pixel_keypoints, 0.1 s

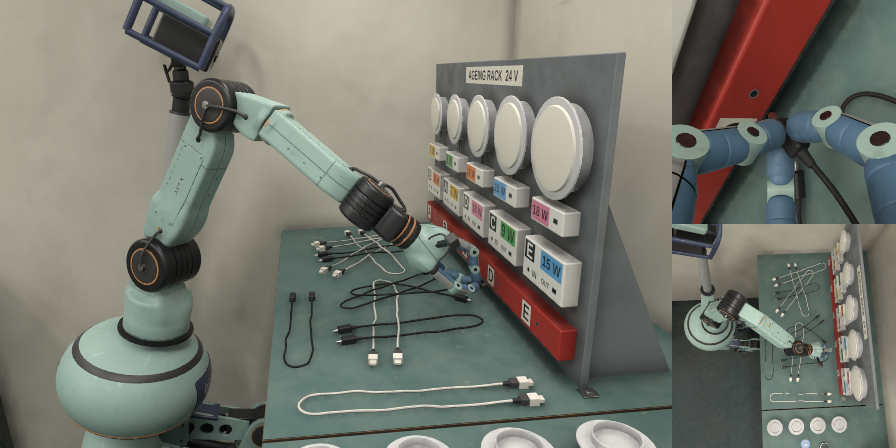R 254 107 952, 80 57 20, -60 78 19, 5, tips 0 -8 142, 12 4 144, -11 4 144. Base. Camera 1252, -4 -96 -29

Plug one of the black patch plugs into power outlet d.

R591531497643579500636591498t500502499i479497487m521497488 B500500500
